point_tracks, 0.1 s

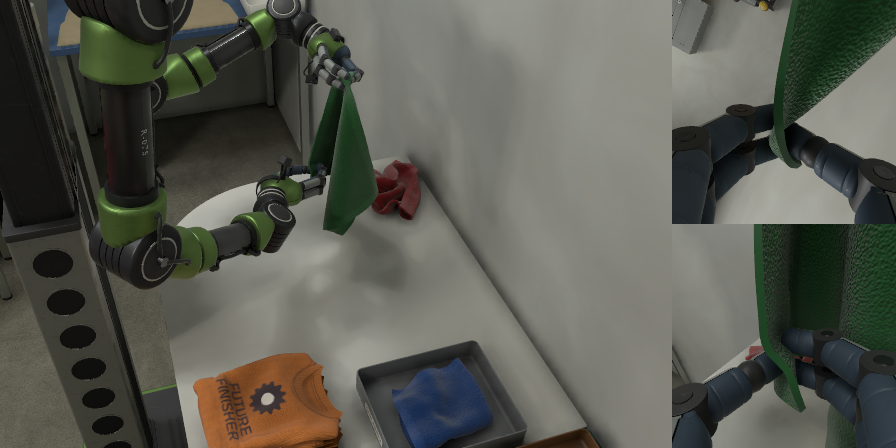R -43 -113 1552, 60 -41 69, 79 40 -46, 0, tips 0 -5 141, 12 7 144, -12 7 143. L 19 -277 1412, 30 66 -69, 86 13 50, 0, tips 0 4 141, 12 -7 144, -12 -6 144. Base. Camera 1152, 0 -76 -65
0: (277.5, 191.0, 1.469)
1: (310.9, 168.0, 1.556)
2: (318.3, 171.5, 1.547)
3: (0.000, -0.005, 0.141)
4: (0.012, 0.007, 0.144)
5: (-0.012, 0.007, 0.143)
10: (327.0, 48.2, 1.494)
11: (349.3, 80.5, 1.417)
12: (340.5, 78.1, 1.407)
13: (0.000, 0.004, 0.141)
14: (0.012, -0.007, 0.144)
15: (-0.012, -0.006, 0.144)
base: (0.000, 0.000, 0.000)

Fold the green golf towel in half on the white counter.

3: (0.000, 0.015, 0.129)
4: (0.012, -0.009, 0.135)
5: (-0.012, -0.008, 0.136)
10: (327.0, 48.2, 1.494)
11: (349.3, 80.5, 1.417)
12: (340.4, 78.0, 1.407)
13: (0.000, -0.016, 0.129)
14: (0.012, 0.011, 0.135)
15: (-0.012, 0.011, 0.135)
